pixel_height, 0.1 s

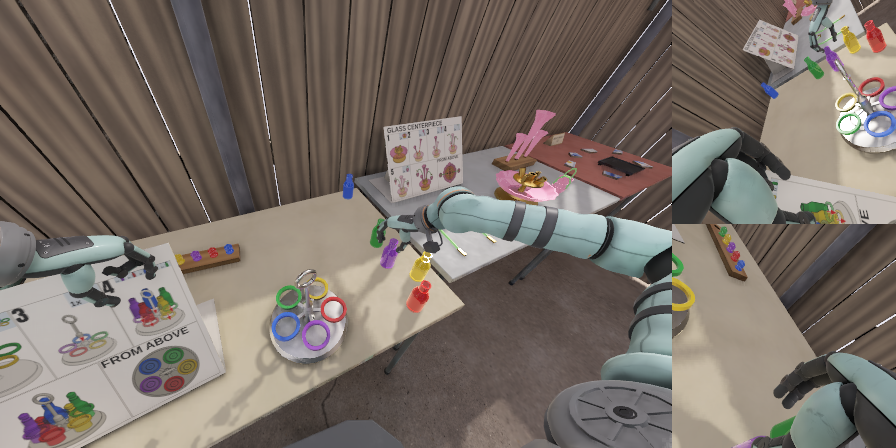R 165 439 401, -4 100 3, -74 -5 67, 38, tips 13 14 104, 20 65 105, 5 65 106. L -280 298 174, 0 100 0, -47 0 -88, 22, tips 13 -15 104, 13 -63 105, 6 -36 63. Base. Head -18 35. Camera 571, 3 68 73, 100 -5 0

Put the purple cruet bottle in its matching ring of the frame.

R394235133498509497501t500500500i500500500m500500500 L131285273500500500501t500500500i500500500m500500500 B500500500
